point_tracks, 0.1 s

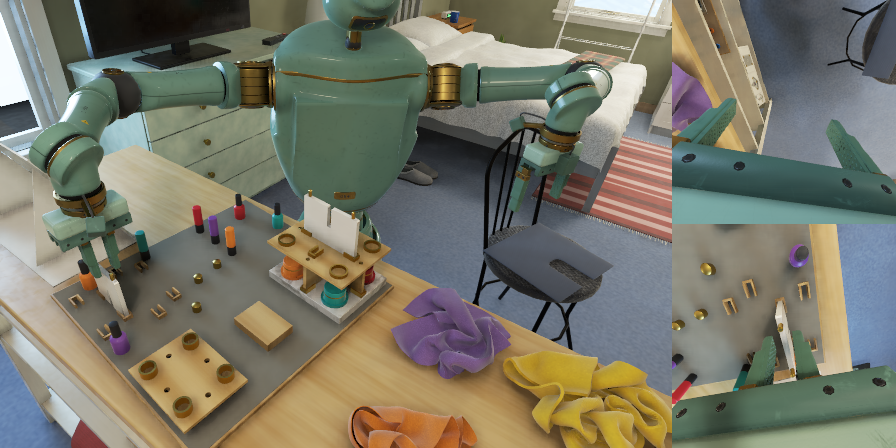R -394 70 751, -5 81 58, -65 41 -64, 22. L 408 -53 898, -5 81 58, 88 -24 41, 110. Camera 634, 5 -81 -58
0: (84.0, 205.4, 0.681)
1: (115.6, 258.5, 0.764)
2: (91.3, 270.2, 0.737)
10: (554.9, 143.2, 0.828)
11: (556.4, 190.3, 0.925)
12: (512.3, 204.4, 0.872)

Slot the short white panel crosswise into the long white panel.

0: (89.7, 220.2, 0.698)
1: (120.0, 270.6, 0.781)
2: (96.4, 282.5, 0.754)
10: (555.0, 143.1, 0.829)
11: (556.4, 190.3, 0.925)
12: (512.4, 204.4, 0.871)
